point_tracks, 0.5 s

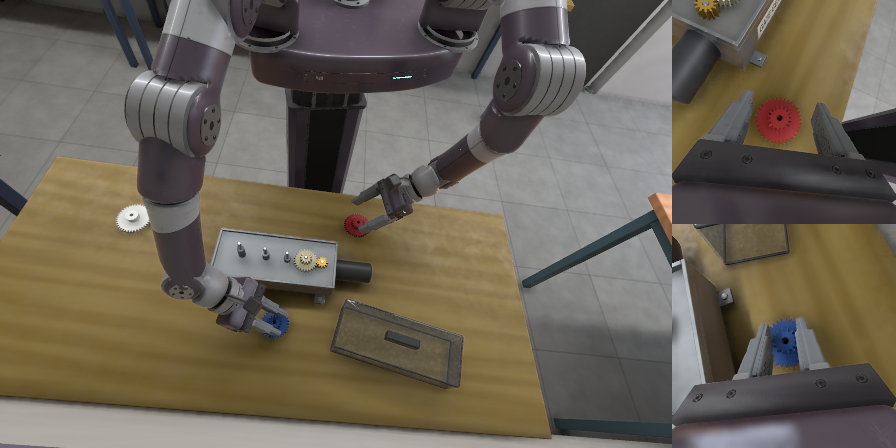R -128 208 684, 57 54 62, -24 83 -50, 30. L 64 -24 808, -79 41 46, -19 -87 46, 72. Base. Camera 737, 12 -49 -86
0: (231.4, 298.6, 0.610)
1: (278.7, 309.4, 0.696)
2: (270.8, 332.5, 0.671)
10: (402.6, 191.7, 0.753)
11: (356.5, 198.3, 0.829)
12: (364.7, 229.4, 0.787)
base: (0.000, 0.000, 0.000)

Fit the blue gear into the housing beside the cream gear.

0: (229.5, 271.7, 0.562)
1: (278.3, 293.1, 0.642)
2: (275.1, 302.7, 0.632)
10: (402.7, 191.7, 0.753)
11: (356.5, 198.2, 0.829)
12: (364.7, 229.4, 0.787)
